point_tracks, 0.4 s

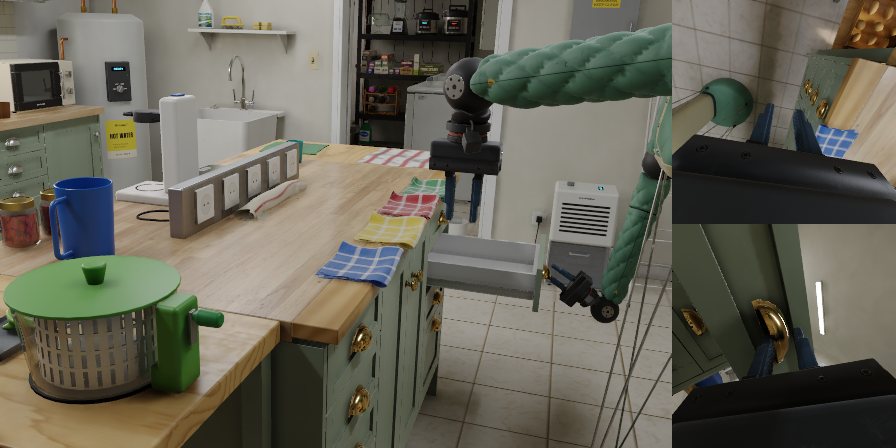R 707 156 2176, -80 -59 10, 51 -76 -40, 27. L 209 -18 1103, -2 96 28, -94 -11 32, 28. Base. Camera 1400, 2 -96 -28
0: (581.1, 292.4, 2.164)
1: (545.8, 275.7, 2.185)
2: (555.0, 265.2, 2.167)
10: (466.1, 140.6, 1.069)
11: (446.1, 210.7, 1.110)
12: (475.2, 213.8, 1.095)
base: (0.000, 0.000, 0.000)

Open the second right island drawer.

0: (583.2, 292.3, 2.162)
1: (548.3, 275.3, 2.183)
2: (555.5, 266.6, 2.168)
10: (465.3, 140.8, 1.069)
11: (445.4, 210.9, 1.111)
12: (474.4, 214.1, 1.096)
